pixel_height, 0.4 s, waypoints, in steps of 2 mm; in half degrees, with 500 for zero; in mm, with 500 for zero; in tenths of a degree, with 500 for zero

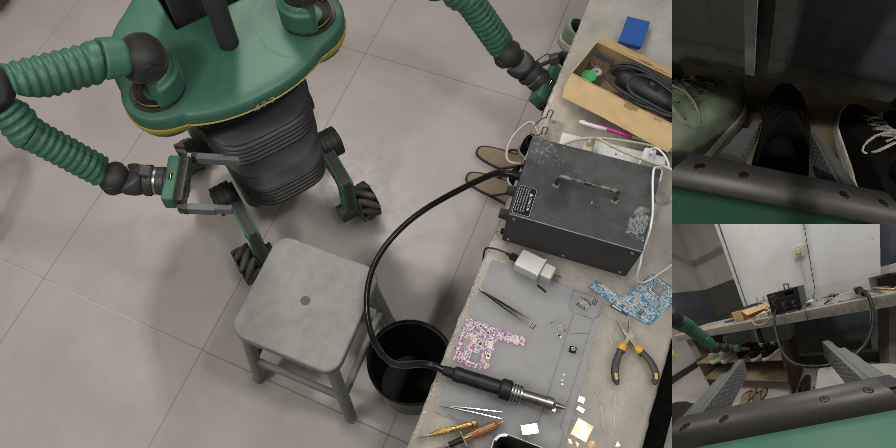R -366 1292 771, 99 10 -6, -7 3 -100, 110. L 494 1566 1093, 75 51 -43, -50 0 -87, 67. Base. Camera 1949, -9 89 45, 99 10 0

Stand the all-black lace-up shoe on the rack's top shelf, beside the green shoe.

R230184329500500500500 L582117189500500499491 B500500500
